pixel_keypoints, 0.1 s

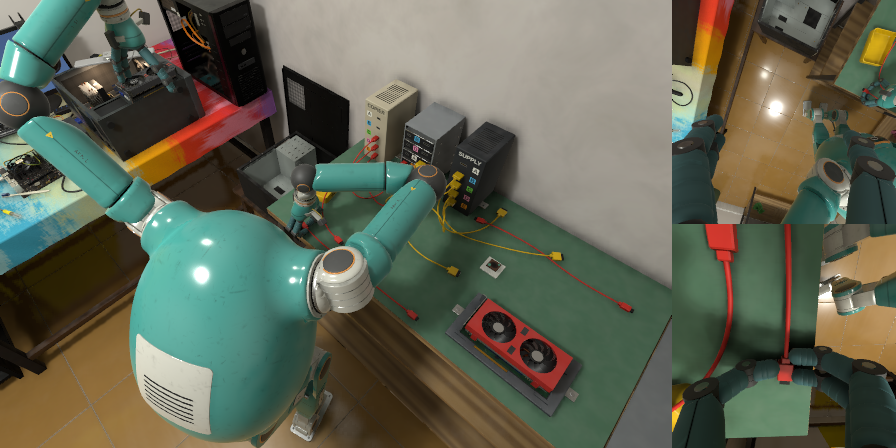R -91 11 1166, -5 54 84, -70 58 -41, 9, tips 0 -13 128, 12 13 129, -12 14 130. L -461 -350 937, 4 62 79, 91 30 -28, 126, tips 0 75 145, 12 -74 147, -12 -74 147. Base. Camera 1722, -4 -62 -79

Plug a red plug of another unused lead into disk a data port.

R469462484472494484467499488t500508495i500495497m500491496 L288210500 B500500500
